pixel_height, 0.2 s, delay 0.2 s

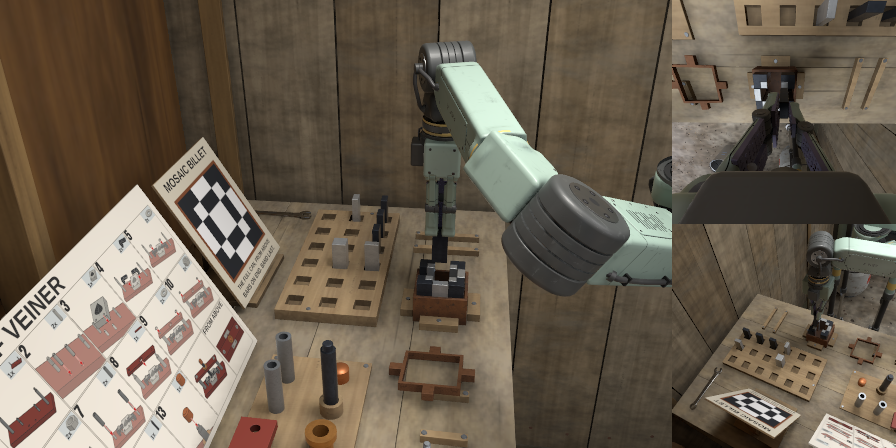R 141 525 953, 0 100 0, 18 0 98, 11. Base. Camera 675, -2 48 88, 100 4 0

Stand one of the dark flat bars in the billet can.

R442223146500500499489 B500500500
